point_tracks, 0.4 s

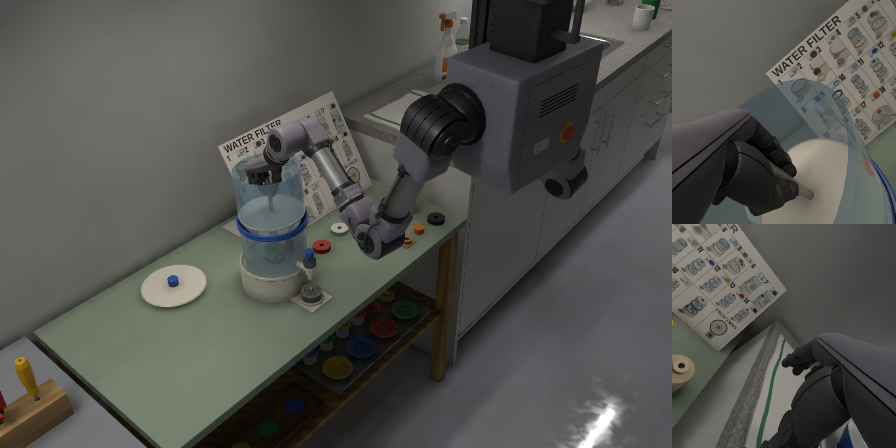R 365 -310 2060, 9 60 79, -70 -53 48, 96, tips 15 -12 123, 26 105 124, 5 106 125, -16 106 122, -40 102 103. L -174 -89 1791, 2 82 57, 69 40 -60, 3, tips 15 -36 124, 21 -54 126, 5 -54 125, -12 -43 56, -28 -40 51. Base. Camera 1245, -3 -82 -57
0: (457.8, 90.7, 1.964)
1: (470.8, 129.5, 2.032)
2: (440.7, 111.9, 2.087)
3: (0.015, -0.012, 0.123)
4: (0.026, 0.105, 0.124)
5: (0.005, 0.106, 0.125)
6: (-0.016, 0.106, 0.122)
7: (-0.040, 0.102, 0.103)
10: (265.1, 149.1, 1.722)
11: (271.5, 191.0, 1.784)
12: (265.9, 187.7, 1.798)
13: (0.015, -0.036, 0.124)
14: (0.021, -0.054, 0.126)
15: (0.005, -0.054, 0.125)
16: (-0.012, -0.043, 0.056)
17: (-0.028, -0.040, 0.051)
base: (0.000, 0.000, 0.000)

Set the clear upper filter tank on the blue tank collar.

0: (457.8, 90.7, 1.964)
1: (470.8, 129.6, 2.032)
2: (440.7, 112.0, 2.087)
10: (266.2, 155.4, 1.729)
11: (271.9, 196.3, 1.793)
12: (267.1, 193.3, 1.805)
13: (0.017, -0.050, 0.119)
14: (0.020, -0.045, 0.122)
15: (0.005, -0.049, 0.122)
16: (-0.012, -0.042, 0.056)
